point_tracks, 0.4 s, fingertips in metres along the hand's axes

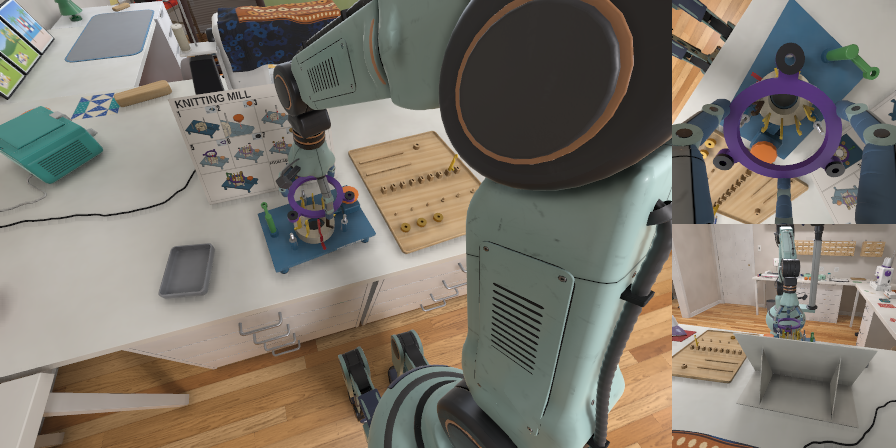R -50 -75 608, 0 56 83, -49 -72 49, 125, tips 0 -72 147, 59 35 147, -61 35 147. Camera 642, 0 -55 -83
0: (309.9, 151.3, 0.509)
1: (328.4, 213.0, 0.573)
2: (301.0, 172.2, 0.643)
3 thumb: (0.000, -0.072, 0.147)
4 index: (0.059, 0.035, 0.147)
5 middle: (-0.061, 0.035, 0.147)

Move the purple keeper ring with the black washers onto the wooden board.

0: (335.1, 132.4, 0.546)
1: (350.0, 189.4, 0.615)
2: (321.2, 158.4, 0.675)
3 thumb: (0.000, -0.054, 0.149)
4 index: (0.035, 0.020, 0.147)
5 middle: (-0.037, 0.022, 0.149)
